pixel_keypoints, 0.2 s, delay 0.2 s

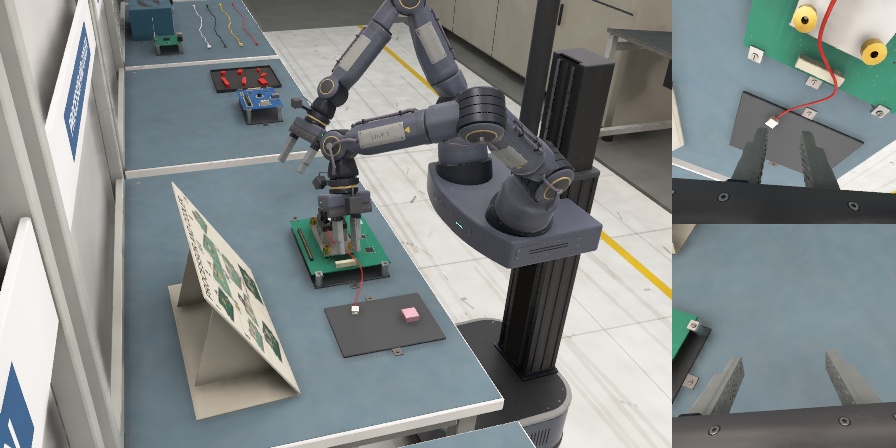R -120 -166 1801, -50 86 5, -63 -41 67, 78. L 27 51 1446, 8 99 12, 84 -13 53, 30. Base. Camera 908, 0 -86 -52

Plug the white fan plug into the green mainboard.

L518493498529576472507576489 B500500500
